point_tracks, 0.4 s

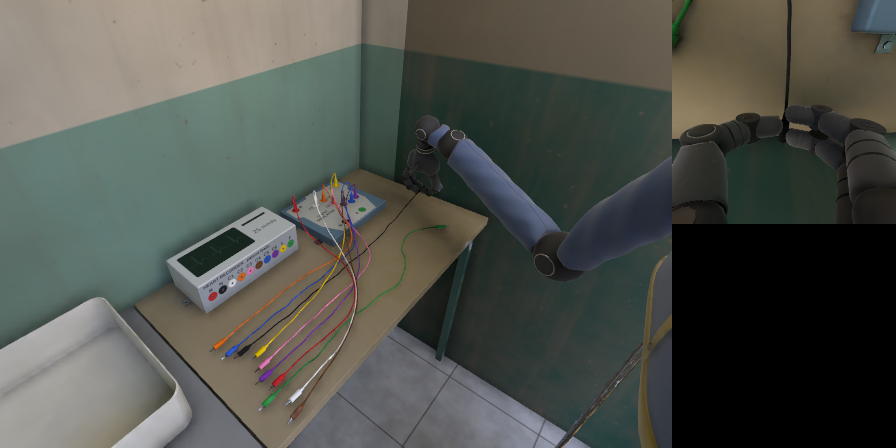R 302 -118 1338, 9 65 75, -74 -46 49, 3, tips 0 -13 158, 15 11 160, -15 13 161. Base. Camera 778, -2 -80 -60
0: (422.4, 164.0, 1.248)
1: (422.3, 191.3, 1.333)
2: (416.9, 188.6, 1.344)
3: (0.000, -0.013, 0.158)
4: (0.015, 0.011, 0.160)
5: (-0.015, 0.013, 0.161)
base: (0.000, 0.000, 0.000)

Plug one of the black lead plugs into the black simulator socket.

0: (423.8, 162.1, 1.174)
1: (416.1, 181.6, 1.284)
2: (412.7, 177.1, 1.290)
3: (0.000, -0.002, 0.152)
4: (0.015, 0.003, 0.156)
5: (-0.015, 0.002, 0.156)
base: (0.000, 0.000, 0.001)
